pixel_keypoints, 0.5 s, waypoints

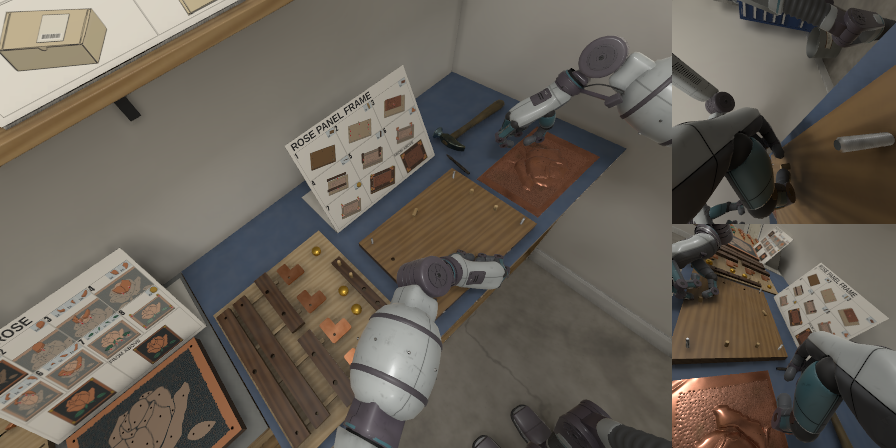R 504 -221 870, 16 52 84, -99 8 14, 12, tips 25 36 133, 26 81 135, 8 55 93. L 367 84 798, 38 -32 87, -92 -21 33, 9, tips 24 -37 133, 26 -78 135, 9 -54 88. Base. Camera 1607, -16 -52 -84

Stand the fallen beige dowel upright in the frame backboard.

R694328500683379501674381500t500500500i500500500m501500500 L643577482636541485648545485t500500500i500499500m500500505 B500500500
